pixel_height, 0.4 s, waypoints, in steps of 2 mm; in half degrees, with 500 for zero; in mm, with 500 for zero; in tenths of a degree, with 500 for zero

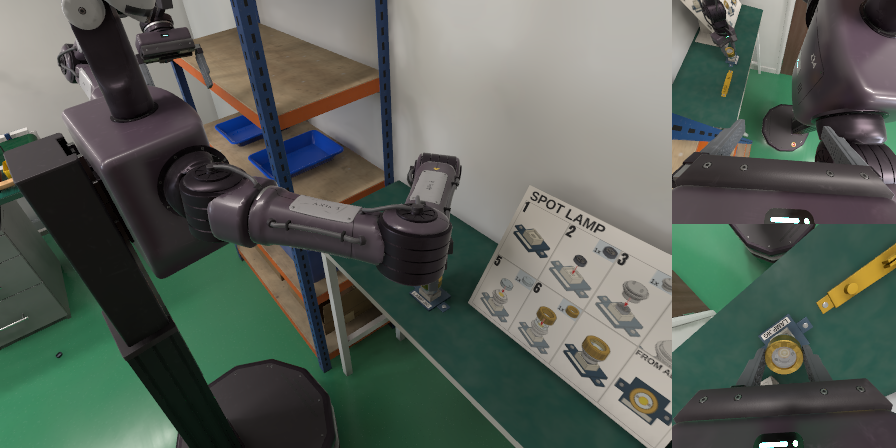R 132 754 703, 1 100 0, -4 0 100, 51. L -378 339 933, 27 80 -54, -81 -12 -58, 110. Base. Camera 1621, -7 63 77, 99 11 0

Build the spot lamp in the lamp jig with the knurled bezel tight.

R429275433501500500513 L181087641500500500500 B500500500
